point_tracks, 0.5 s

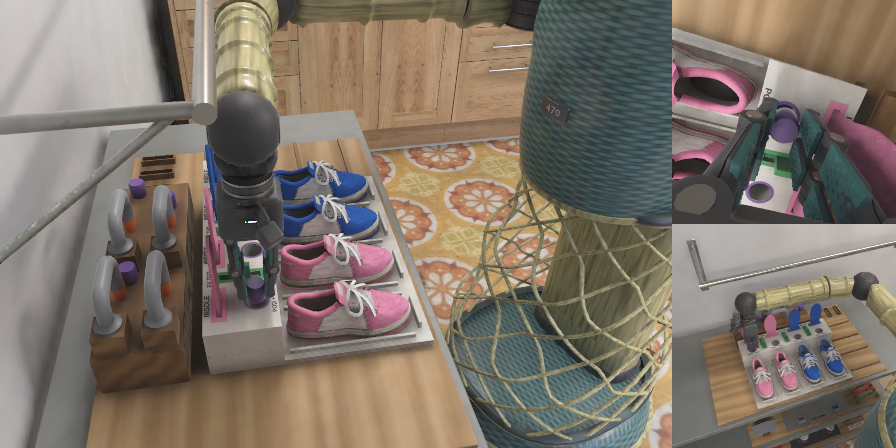R -112 73 839, -3 79 61, -99 8 -15, 24. Base. Camera 721, 0 -78 -63
0: (248.6, 205.7, 0.765)
1: (269.9, 274.5, 0.842)
2: (237.7, 277.4, 0.835)
base: (0.000, 0.000, 0.000)

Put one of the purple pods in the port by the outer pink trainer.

0: (249.7, 219.1, 0.782)
1: (268.8, 286.1, 0.857)
2: (241.2, 288.7, 0.851)
